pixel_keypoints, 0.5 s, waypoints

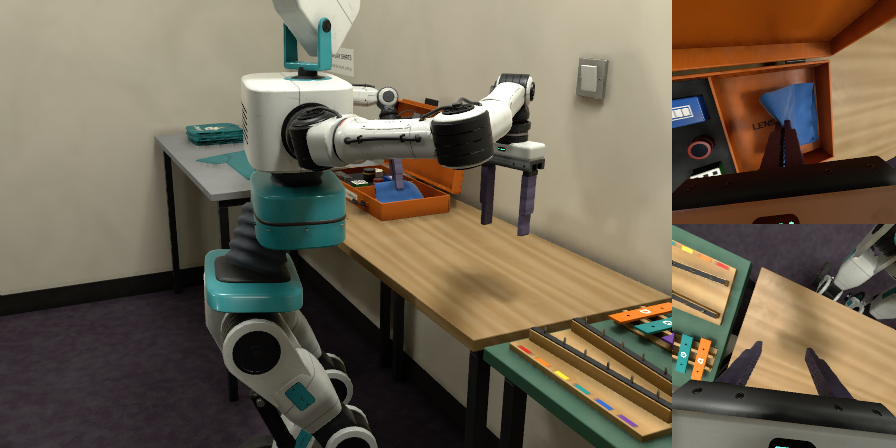R 331 -1 1370, 0 95 30, -61 -24 76, 80. L 184 -114 2057, 13 99 -1, 36 -5 -93, 4. Base. Camera 576, -1 -95 -30

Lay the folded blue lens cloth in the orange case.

R671409500 L550395523557452522554453518
